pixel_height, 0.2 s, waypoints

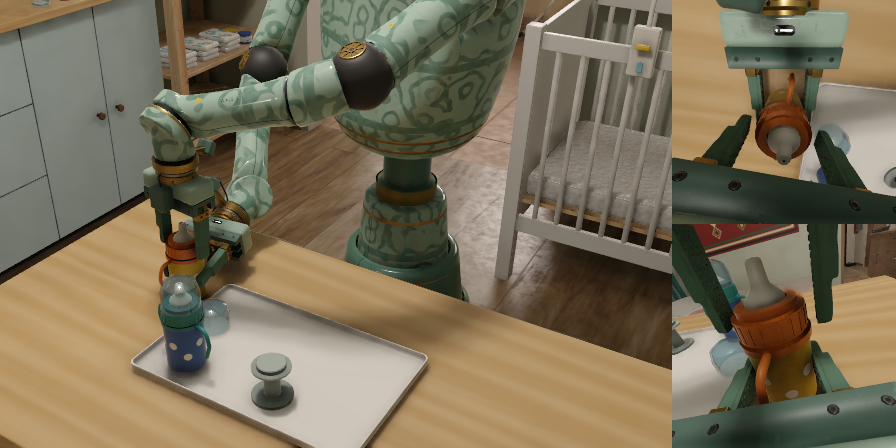R -241 719 1078, -41 20 -89, -91 0 42, 53. L -239 662 1080, 0 100 0, 79 0 -61, 73. Base. Camera 763, 0 50 87, 100 -1 0

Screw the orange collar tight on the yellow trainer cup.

R185272044500500500490 L183242101500442501500 B500500500
